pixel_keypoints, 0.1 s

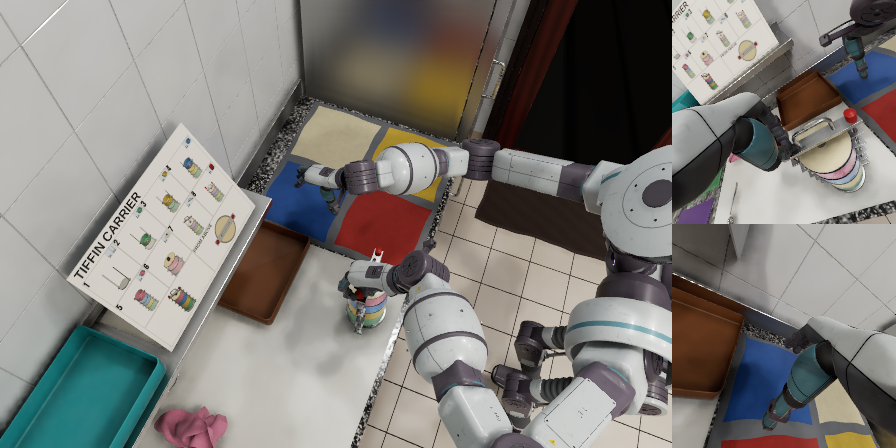R -58 -84 1636, -11 44 89, -76 -62 21, 119, tips 21 -14 152, 30 130 154, 6 130 155. L 70 171 1356, -6 52 85, 95 29 -11, 0, tips 23 -54 150, 30 -62 151, 4 -79 156. Base. Camera 1519, 0 -51 -86

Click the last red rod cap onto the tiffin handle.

R483427500t500500500i500500500m500500500 L532570507530603506523600506t502481491i499509496m502517493 B500500500
